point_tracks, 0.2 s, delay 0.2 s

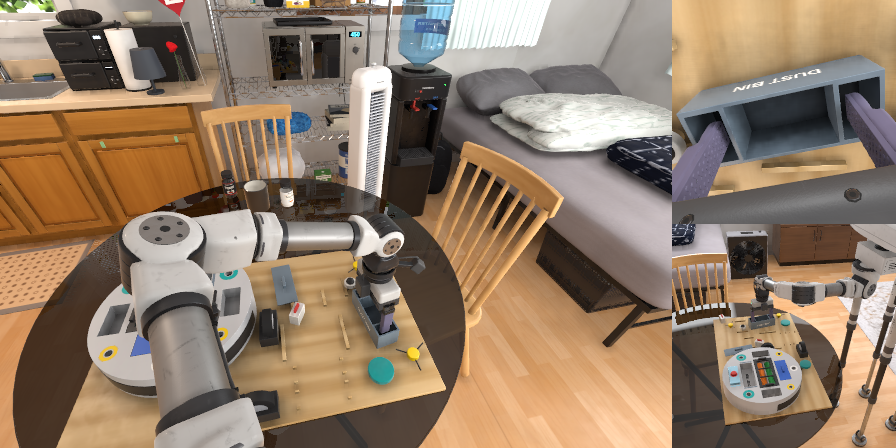R 88 198 726, 0 79 61, 36 57 -74, 93. Base. Camera 655, 0 -79 -61
0: (377.1, 272.4, 0.652)
1: (362.6, 290.4, 0.767)
2: (384.7, 328.1, 0.684)
base: (0.000, 0.000, 0.000)

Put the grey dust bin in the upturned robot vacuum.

0: (377.1, 272.5, 0.652)
1: (364.5, 293.8, 0.759)
2: (382.2, 324.0, 0.692)
